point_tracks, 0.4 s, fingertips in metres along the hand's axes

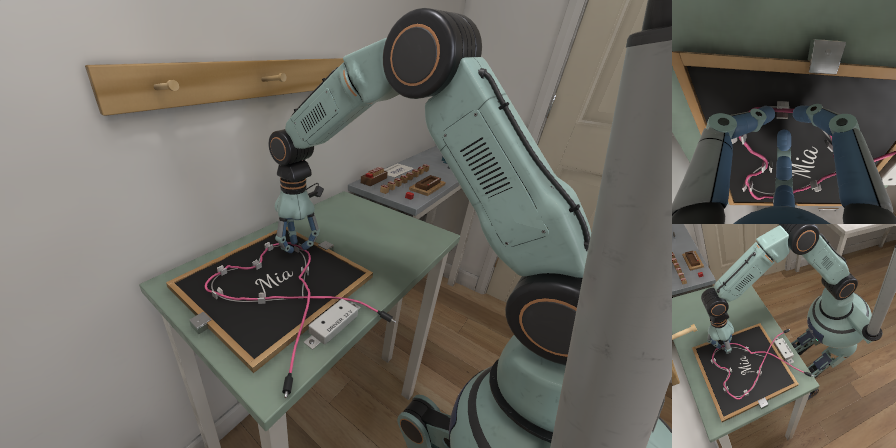R -101 50 814, -2 87 49, 39 46 -80, 26, tips 0 -21 146, 18 10 146, -19 11 146. Base. Camera 1271, 3 -87 -50
0: (293.2, 199.9, 0.755)
1: (292.7, 238.3, 0.832)
2: (298.0, 247.6, 0.795)
3 thumb: (0.000, -0.021, 0.146)
4 index: (0.018, 0.010, 0.146)
5 middle: (-0.019, 0.011, 0.146)
base: (0.000, 0.000, 0.000)

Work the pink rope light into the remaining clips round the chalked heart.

0: (293.3, 202.0, 0.758)
1: (292.8, 240.0, 0.835)
2: (298.0, 249.4, 0.798)
